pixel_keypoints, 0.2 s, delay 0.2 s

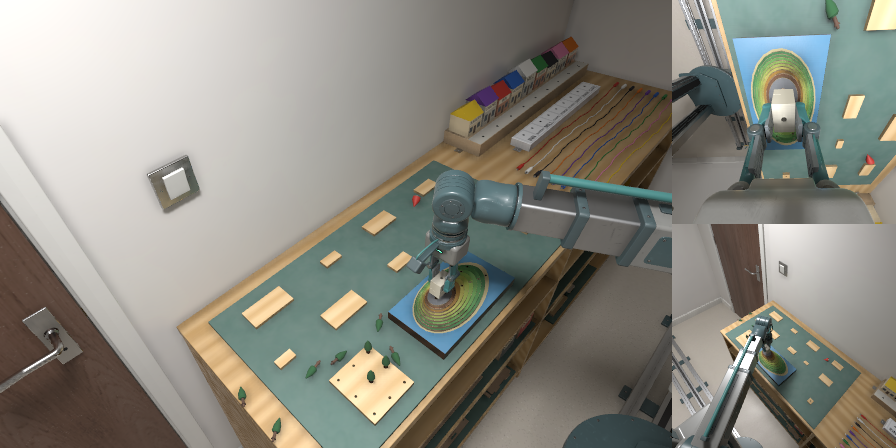R 222 117 925, 7 73 68, -70 -45 56, 25. Base. Camera 1696, -7 -73 -68

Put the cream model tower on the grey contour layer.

R608530512610595515597582508 B500500500
